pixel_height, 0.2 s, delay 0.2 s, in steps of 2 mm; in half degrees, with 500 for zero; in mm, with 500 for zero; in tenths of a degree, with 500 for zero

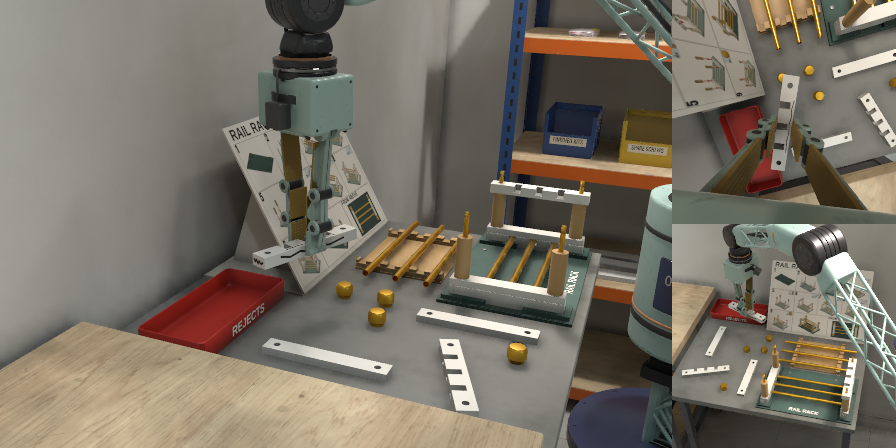R -33 380 1061, 2 100 1, 69 -1 -73, 27. Base. Camera 1316, 1 32 95, 100 -3 0

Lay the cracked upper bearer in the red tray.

R247257451499467503488 B500500500
